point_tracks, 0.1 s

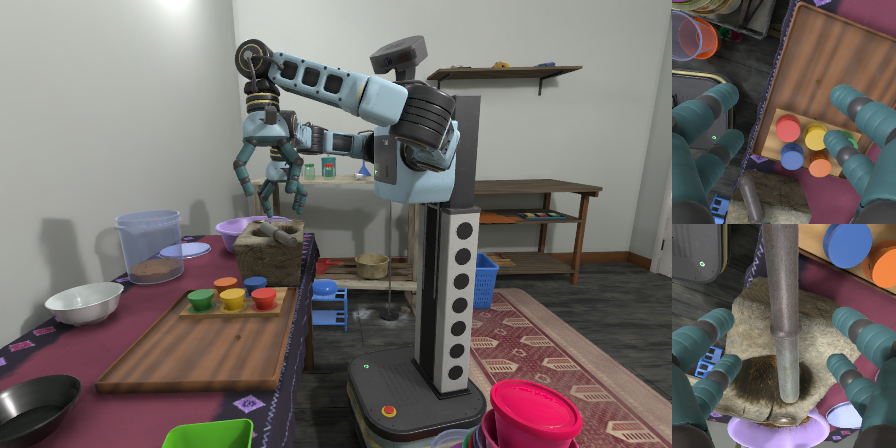R -143 -40 921, -4 93 36, -91 11 -40, 63, tips 19 -40 131, 19 39 131, -19 40 131, -19 -40 131. L -122 -68 636, 7 99 8, -95 9 -31, 59, tips 18 38 131, 19 -37 131, -19 -38 131, -19 38 131. Base. Camera 1106, -2 -97 -22
0: (281.1, 163.6, 0.878)
1: (296.5, 206.6, 0.938)
2: (266.4, 209.6, 0.904)
3: (0.019, -0.040, 0.131)
4: (0.019, 0.039, 0.131)
5: (-0.019, 0.040, 0.131)
6: (-0.019, -0.040, 0.131)
10: (263.4, 120.5, 0.627)
11: (247.1, 187.7, 0.624)
12: (290.1, 185.2, 0.648)
13: (0.018, 0.038, 0.131)
14: (0.019, -0.037, 0.131)
15: (-0.019, -0.038, 0.131)
16: (-0.019, 0.038, 0.131)
base: (0.000, 0.000, 0.000)

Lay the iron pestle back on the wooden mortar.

done
